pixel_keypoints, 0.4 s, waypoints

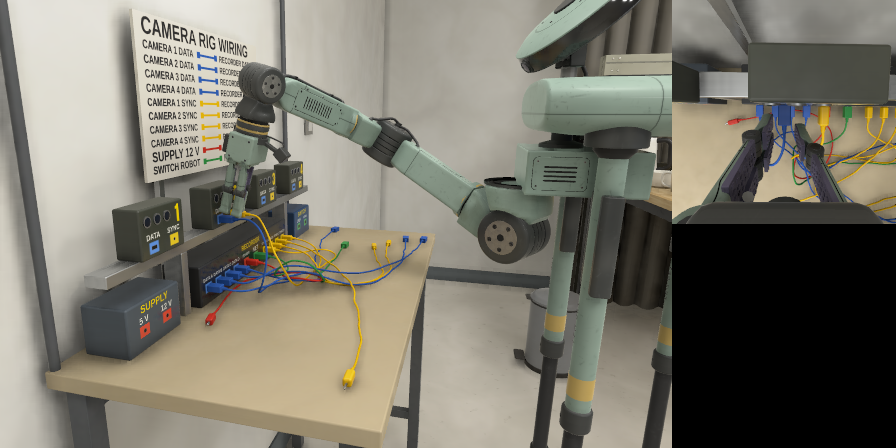R -203 -40 966, -26 92 29, 25 -23 94, 27. Base. Camera 381, 0 -97 -23

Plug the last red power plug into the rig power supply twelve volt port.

R423370463405464440412453474
